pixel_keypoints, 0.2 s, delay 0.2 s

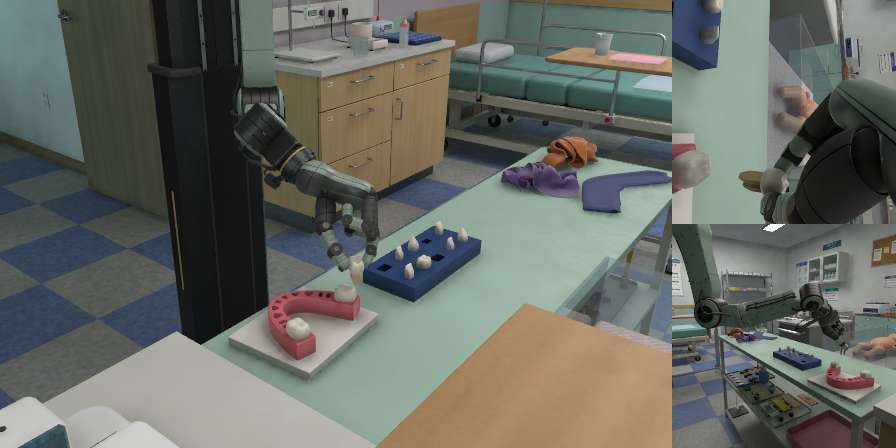R 32 55 1013, 16 96 -25, 98 -13 13, 9, tips 19 36 148, 21 73 150, 8 54 76, -13 52 67. Camera 605, 0 -91 -41

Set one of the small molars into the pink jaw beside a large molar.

R442463469462568465473563469t501509497i501491497m500500500r500500500
